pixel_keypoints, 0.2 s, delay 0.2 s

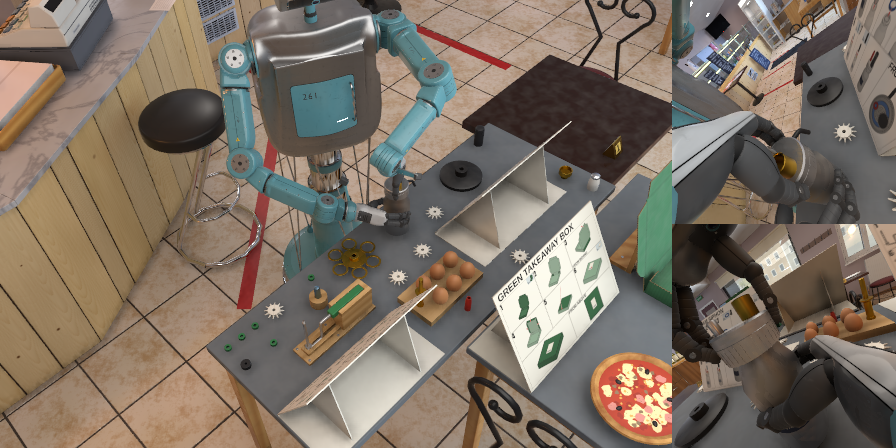R 184 -49 1936, 75 -24 61, 63 53 -56, 72, tips 15 3 125, 21 91 126, 4 91 126. L 180 -110 1869, 7 68 73, -20 73 -66, 64, tips 16 -7 124, 22 -86 125, 4 -86 125. Base. Camera 1486, -7 -68 -73

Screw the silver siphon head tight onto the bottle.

R531488500551465498568485502t502533496i499477499m500488499 L560391496560455493560422498t500503500i500497500m500497500 B500500500
